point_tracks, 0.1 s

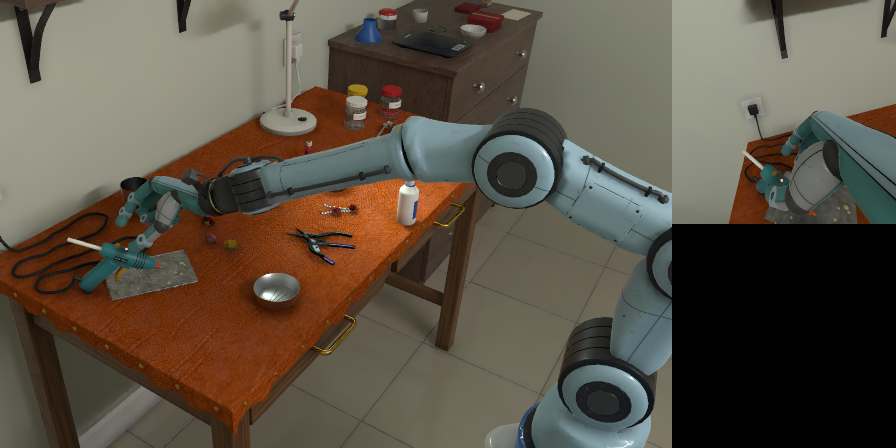R -365 14 1207, -72 68 11, -49 -61 62, 33, tips 18 21 148, 18 91 149, 7 52 89, -12 48 79, -26 47 71. Camera 803, 4 -84 -54
0: (176.2, 184.0, 1.193)
1: (133.4, 240.1, 1.190)
2: (124.5, 221.6, 1.223)
3: (0.018, 0.021, 0.148)
4: (0.018, 0.091, 0.149)
5: (0.007, 0.052, 0.089)
6: (-0.012, 0.048, 0.079)
7: (-0.026, 0.047, 0.071)

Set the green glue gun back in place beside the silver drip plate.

0: (177.4, 191.6, 1.195)
1: (128.2, 242.6, 1.188)
2: (124.3, 224.9, 1.227)
3: (0.018, 0.020, 0.148)
4: (0.018, 0.090, 0.149)
6: (-0.012, 0.047, 0.079)
